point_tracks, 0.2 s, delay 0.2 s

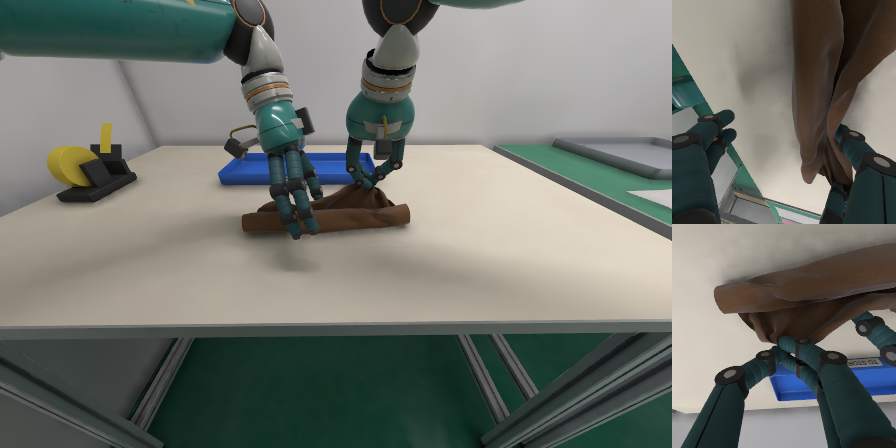R 59 -82 395, 0 54 84, -100 -2 1, 0, tips 0 -7 146, 12 3 147, -12 3 147. L -36 -21 339, 32 90 31, 10 -36 93, 108, tips 0 63 146, 12 -62 147, -12 -62 147. Base. Head 0 34. Camera 224, 0 -83 -56
0: (379.9, 111.0, 0.295)
1: (374.0, 176.6, 0.395)
2: (362.6, 176.4, 0.396)
3: (0.000, -0.007, 0.146)
4: (0.012, 0.003, 0.147)
5: (-0.012, 0.003, 0.147)
10: (279.9, 127.4, 0.302)
11: (318.1, 198.1, 0.399)
12: (300.9, 224.3, 0.280)
13: (0.000, 0.063, 0.146)
14: (0.012, -0.062, 0.147)
15: (-0.012, -0.062, 0.147)
base: (0.000, 0.000, 0.000)
head: (0.001, 0.600)

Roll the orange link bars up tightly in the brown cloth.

0: (380.9, 115.2, 0.283)
1: (375.1, 181.8, 0.383)
2: (363.4, 181.7, 0.383)
3: (0.000, 0.017, 0.133)
4: (0.012, -0.015, 0.137)
5: (-0.012, -0.016, 0.138)
10: (277.3, 126.3, 0.292)
11: (317.1, 198.5, 0.390)
12: (299.0, 226.7, 0.272)
